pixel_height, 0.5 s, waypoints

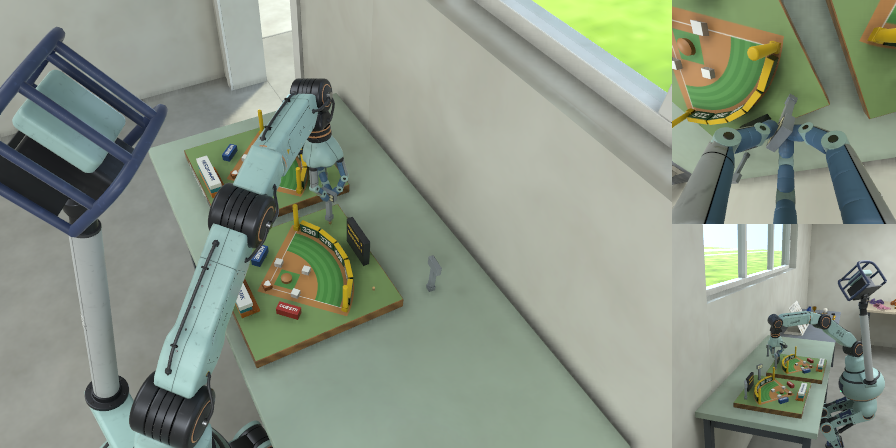R -24 1020 1038, 14 97 -21, 59 9 80, 8, tips 0 -16 147, 7 7 144, -6 7 145. Base. Camera 1154, -1 74 68, 100 1 0

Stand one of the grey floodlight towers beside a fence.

R330192130498503501492t500509496i496495497m505494496 B500500500
